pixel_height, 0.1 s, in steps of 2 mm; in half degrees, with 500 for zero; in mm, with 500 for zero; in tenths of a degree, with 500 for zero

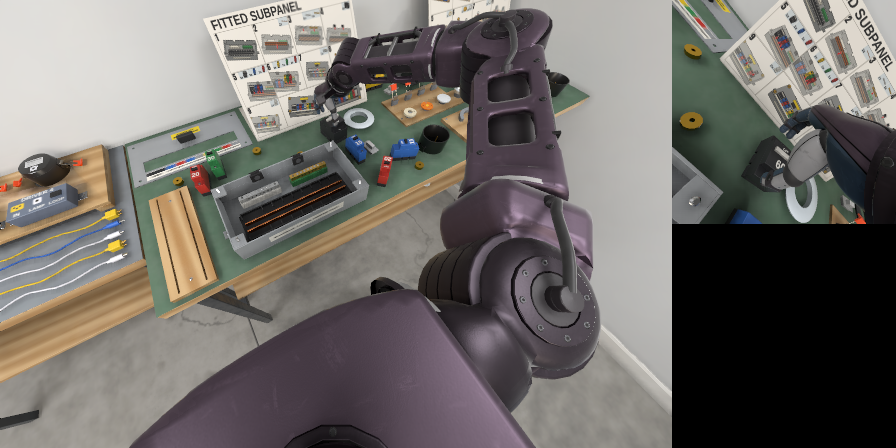R -25 422 574, 8 100 5, -59 0 81, 58, tips 13 4 104, 20 75 105, 5 75 105, -8 33 56, -18 33 50. Base. Camera 1364, 0 88 47, 100 0 0

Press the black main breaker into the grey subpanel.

R333108472494497508499t500500500i500500499m500499500r500500500l500500500 B500500500
